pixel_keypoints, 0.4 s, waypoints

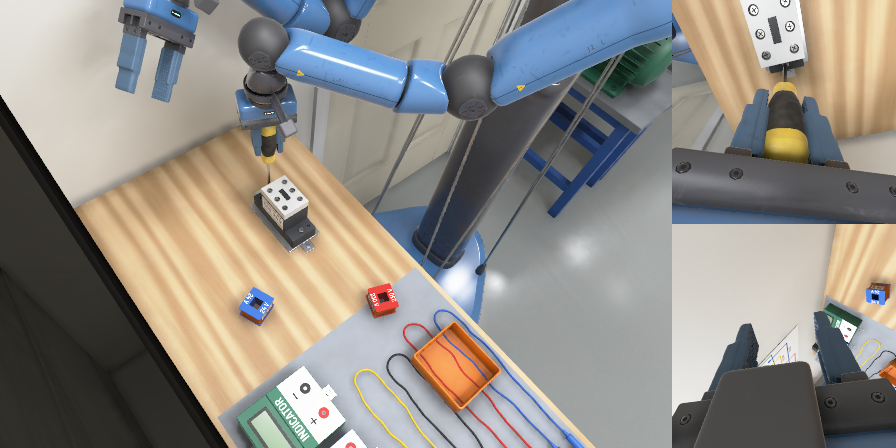R -271 -193 720, -29 94 16, 41 -3 91, 56. L -125 -146 934, -9 53 85, -96 18 -21, 30. Base. Camera 911, 9 -53 -85

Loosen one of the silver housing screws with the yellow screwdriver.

R329168500 L430310500427378508436386491 B500500500
